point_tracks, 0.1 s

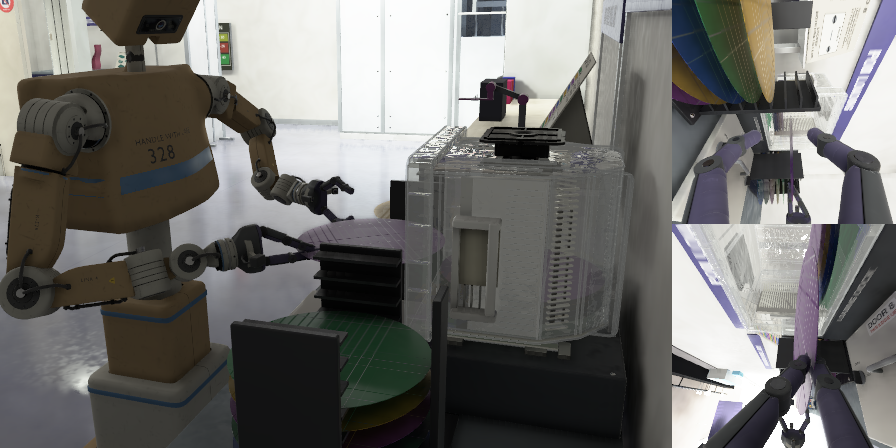R -54 26 1301, 92 -19 35, 8 95 31, 0, tips 0 23 143, 0 34 158. L 32 -48 1690, 72 19 -67, -1 -96 -29, 53, tips 0 35 146, 0 -35 147. Base. Camera 1455, -2 -96 -29
0: (247.1, 248.9, 1.259)
1: (306.5, 231.3, 1.298)
2: (307.4, 241.1, 1.304)
3: (0.000, 0.023, 0.143)
4: (0.000, 0.034, 0.158)
10: (314.5, 195.7, 1.770)
11: (347.9, 189.4, 1.679)
12: (348.1, 217.7, 1.701)
13: (0.000, 0.035, 0.146)
14: (0.000, -0.035, 0.147)
base: (0.000, 0.000, 0.000)

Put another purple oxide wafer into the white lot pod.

0: (264.7, 242.7, 1.289)
1: (325.5, 229.0, 1.309)
2: (326.3, 238.7, 1.315)
3: (0.000, 0.061, 0.102)
4: (0.000, -0.030, 0.136)
10: (317.0, 192.3, 1.816)
11: (352.0, 184.9, 1.732)
12: (352.4, 212.5, 1.753)
13: (0.000, 0.035, 0.147)
